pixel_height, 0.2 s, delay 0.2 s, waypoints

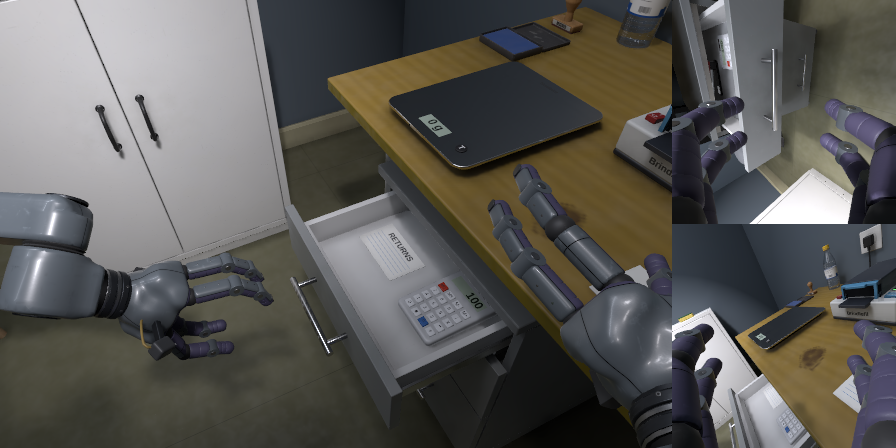R 228 333 310, 10 7 99, 93 36 -12, 151, tips 22 -87 176, 22 87 176, -22 87 176, -22 -87 176. L -180 597 407, 66 69 30, -63 72 -29, 89, tips 22 54 176, 22 -54 176, -22 -54 176, -22 55 176. Camera 701, -4 71 70, 100 5 0

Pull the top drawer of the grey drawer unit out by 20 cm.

done
